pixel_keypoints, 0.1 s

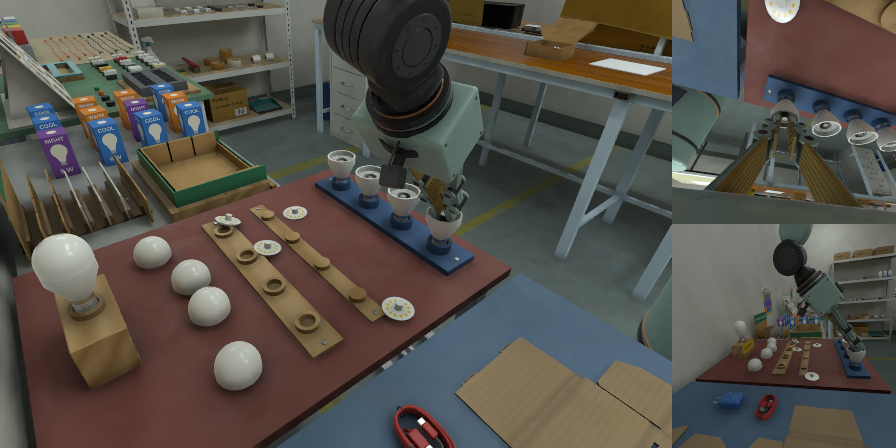R 173 -33 634, 38 41 83, -74 -39 54, 13. Base. Camera 436, 0 -82 -57

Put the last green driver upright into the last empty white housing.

R593407500621476493594460506
